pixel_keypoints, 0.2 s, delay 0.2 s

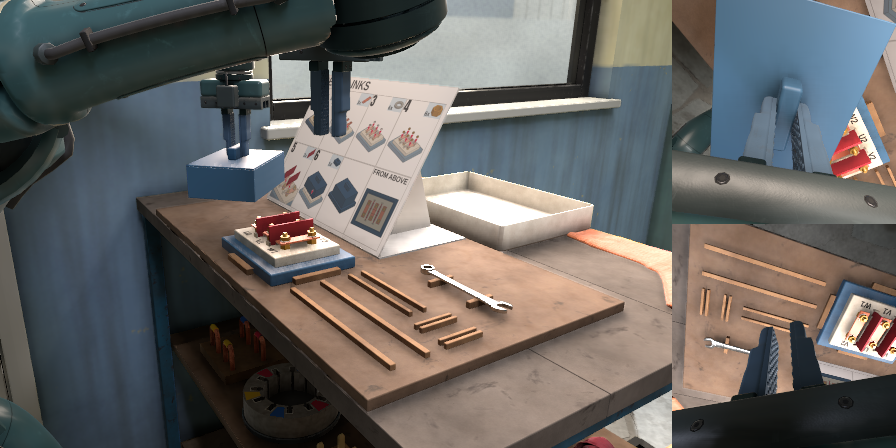R -7 -116 670, -1 95 30, -88 -15 45, 13. L -176 -134 1017, -1 95 30, 98 7 -21, 15. Base. Camera 355, 0 -95 -31

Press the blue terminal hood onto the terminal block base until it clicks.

R494190500 L414288444424397450412396442 B500500500
